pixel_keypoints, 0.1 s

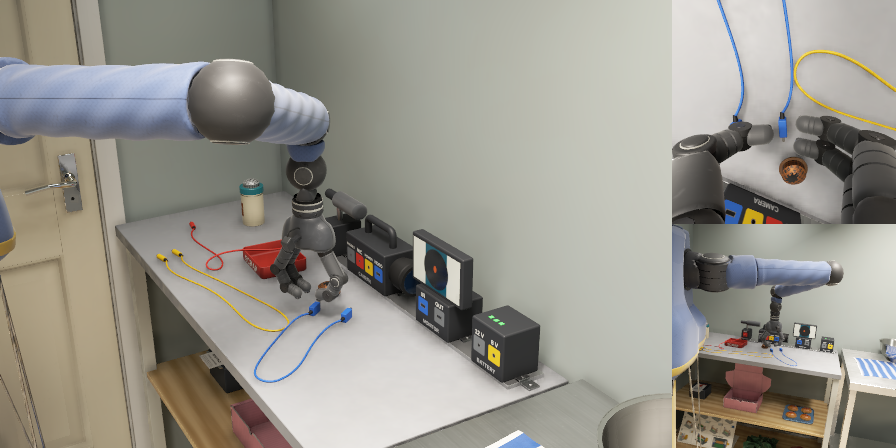R -49 143 1773, 2 93 37, -83 -19 52, 24, tips 0 -24 158, 15 23 160, -15 23 160. Camera 835, -3 -93 -37

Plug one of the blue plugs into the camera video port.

R473534503484620505467614501t500502500i500499500m500499500
